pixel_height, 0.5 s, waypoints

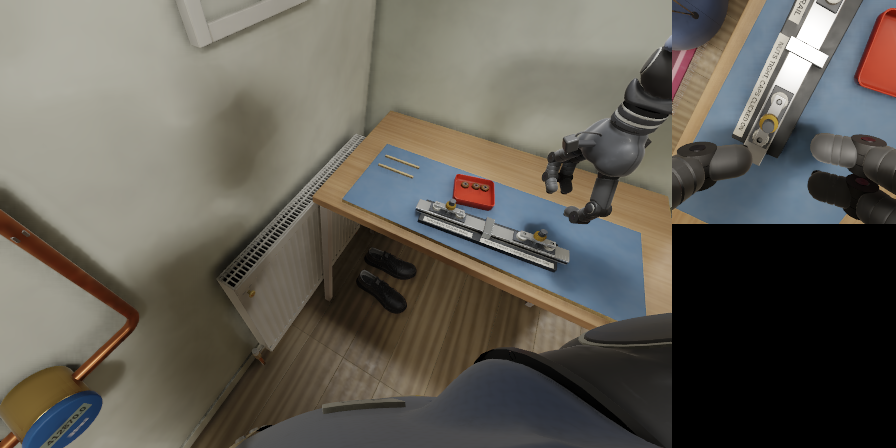R 471 437 412, 0 100 0, 7 0 100, 41, tips 0 -35 163, 15 28 160, -15 29 160. Base. Camera 607, 0 78 62, 100 -1 0

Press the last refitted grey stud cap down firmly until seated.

R571188202500500500495t500505496i500500500m500500500 B500500500
